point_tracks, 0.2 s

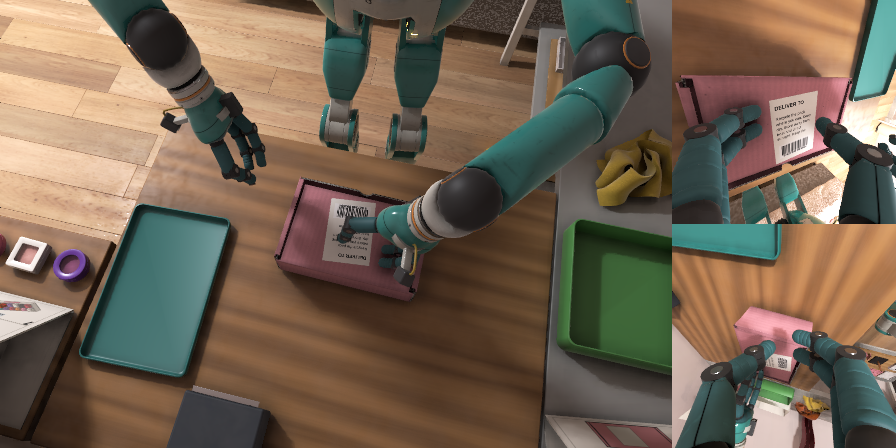R -135 -89 777, 38 61 70, 9 -77 63, 18, tips 0 -18 146, 12 17 147, -12 18 147. L 52 37 760, -43 28 86, -87 -38 -31, 60, tips 0 45 146, 12 -33 147, -12 -32 147. Base. Camera 817, -1 -39 -92
0: (207.4, 108.9, 0.693)
1: (247.4, 175.8, 0.764)
2: (252.2, 158.9, 0.789)
3: (0.000, -0.018, 0.146)
4: (0.012, 0.017, 0.147)
5: (-0.012, 0.018, 0.147)
10: (412.2, 225.7, 0.657)
11: (346.5, 237.0, 0.748)
12: (390.2, 255.7, 0.773)
13: (0.000, 0.045, 0.146)
14: (0.012, -0.033, 0.147)
15: (-0.012, -0.032, 0.147)
base: (0.000, 0.000, 0.000)

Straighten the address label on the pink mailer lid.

0: (207.5, 108.8, 0.693)
1: (247.5, 175.7, 0.764)
2: (252.3, 158.7, 0.789)
5: (-0.012, 0.017, 0.147)
10: (411.9, 227.2, 0.661)
11: (350.5, 239.6, 0.754)
12: (385.9, 255.3, 0.775)
13: (0.000, 0.036, 0.146)
14: (0.012, -0.027, 0.147)
15: (-0.012, -0.027, 0.147)
